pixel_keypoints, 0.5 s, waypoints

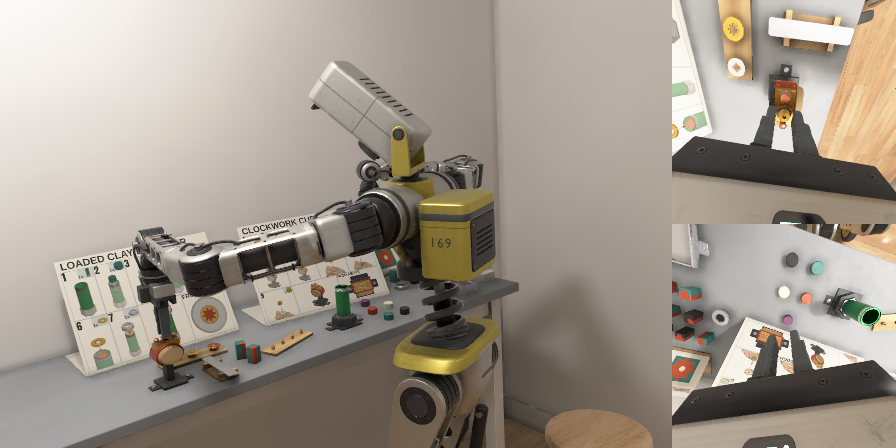R 108 53 1954, 7 98 19, -42 21 -88, 19. L -394 244 1542, 7 98 20, 49 14 -86, 23. Base. Camera 645, -8 -98 -20

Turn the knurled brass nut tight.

R533465500 L322582499338656511319657489
